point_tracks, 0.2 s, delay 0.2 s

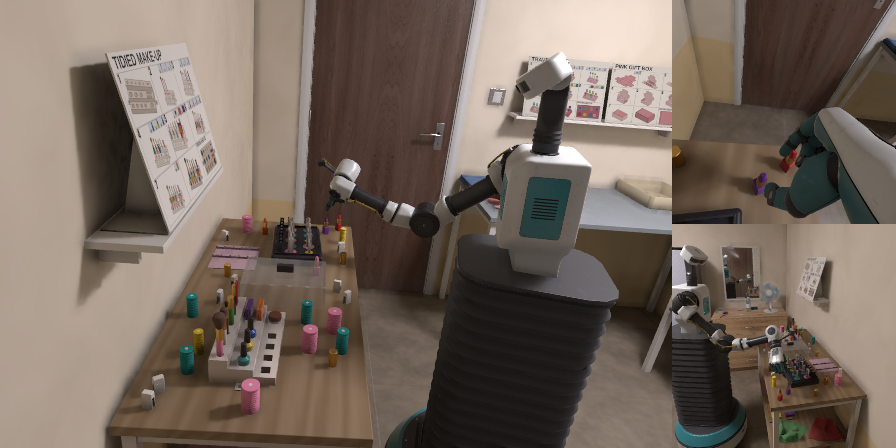R -19 -71 1779, -42 77 49, 35 -36 87, 21, tips 15 21 124, 15 71 126, 6 44 74, -10 40 66, -21 39 60. Base. Camera 751, 8 -92 -39
0: (343.6, 178.2, 1.721)
1: (328.0, 205.9, 1.762)
2: (331.9, 202.4, 1.797)
3: (0.015, 0.021, 0.124)
4: (0.015, 0.071, 0.126)
5: (0.006, 0.044, 0.074)
6: (-0.010, 0.040, 0.066)
7: (-0.021, 0.039, 0.060)
base: (0.000, 0.000, 0.000)

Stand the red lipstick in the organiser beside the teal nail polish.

0: (350.0, 182.0, 1.741)
1: (333.5, 206.0, 1.800)
2: (339.2, 203.7, 1.826)
3: (0.015, 0.025, 0.124)
4: (0.016, 0.065, 0.124)
7: (-0.021, 0.039, 0.059)
